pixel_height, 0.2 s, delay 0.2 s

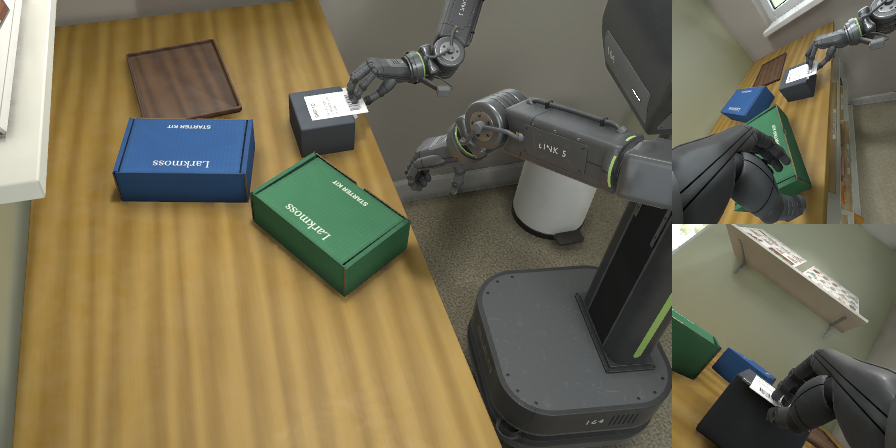R 57 879 1136, -68 66 -32, -65 -75 -16, 8, tips 13 28 105, 18 46 106, 3 49 105, -11 47 103, -24 45 92. L 178 791 810, 13 99 0, 82 -11 -56, 36, tips 13 -15 104, 17 -64 106, 4 -64 105, -10 -64 103, -23 -66 92. Base. Camera 958, 1 74 67, 100 -1 0

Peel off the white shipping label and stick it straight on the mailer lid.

R358097084500500500492t501509497i500495498m500497499r500497499l501498500 L438182167t500500500i500500500m500500500r500500500l500500500 B500500500
